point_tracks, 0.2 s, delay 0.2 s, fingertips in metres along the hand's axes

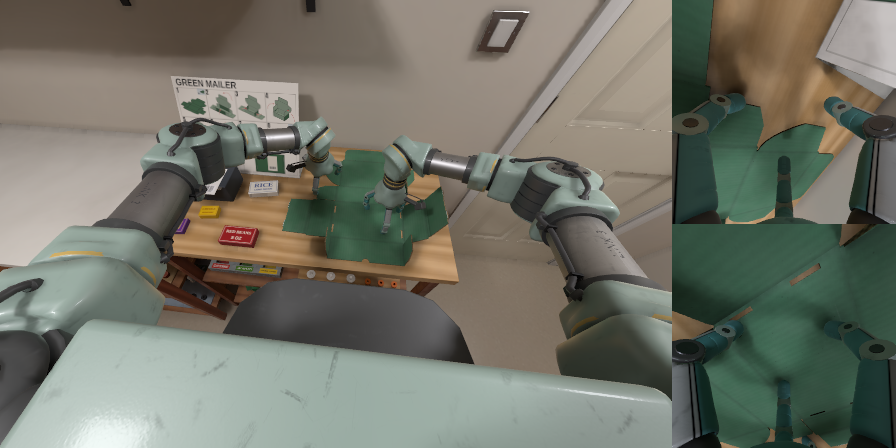R 153 -28 725, -1 55 83, -92 33 -23, 101, tips 0 -59 147, 50 29 146, -51 29 146. L -53 -168 797, -2 23 97, -74 -66 14, 100, tips 0 58 146, 52 -25 146, -50 -29 147. Base. Head 6 56. Camera 1456, 0 -55 -83
0: (390.3, 189.1, 0.625)
1: (398.2, 208.4, 0.738)
2: (365.8, 220.4, 0.711)
3 thumb: (0.000, -0.059, 0.147)
4 index: (0.050, 0.029, 0.146)
5 middle: (-0.051, 0.029, 0.146)
10: (318.2, 158.8, 0.680)
11: (307.9, 165.3, 0.805)
12: (332.5, 186.6, 0.788)
13 thumb: (0.000, 0.058, 0.146)
14 index: (0.052, -0.025, 0.146)
15 middle: (-0.050, -0.029, 0.147)
base: (0.000, 0.000, 0.000)
head: (0.108, 0.986)

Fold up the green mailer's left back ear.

0: (388.9, 192.7, 0.636)
1: (397.8, 210.9, 0.749)
2: (365.0, 223.3, 0.722)
3 thumb: (0.000, -0.058, 0.147)
4 index: (0.048, 0.030, 0.148)
5 middle: (-0.056, 0.031, 0.146)
10: (308.5, 154.5, 0.672)
11: (306.4, 164.5, 0.804)
12: (332.3, 181.3, 0.768)
14 index: (0.050, -0.029, 0.146)
